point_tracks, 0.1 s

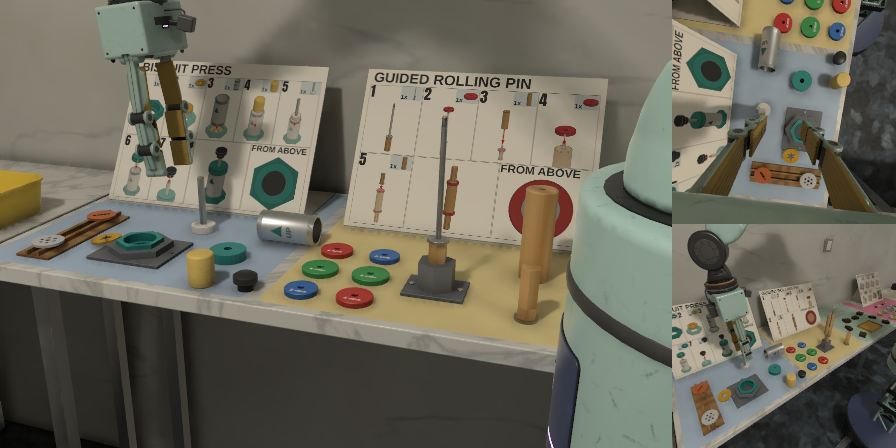R -275 -111 1129, 12 95 29, -32 31 -89, 68. Base. Camera 419, 0 -94 -33
0: (152.7, 81.0, 1.094)
1: (181.2, 149.2, 1.168)
2: (152.2, 161.2, 1.090)
base: (0.000, 0.000, 0.000)

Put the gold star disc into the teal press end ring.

0: (122.3, 94.2, 1.102)
1: (152.0, 161.2, 1.176)
2: (121.1, 174.0, 1.097)
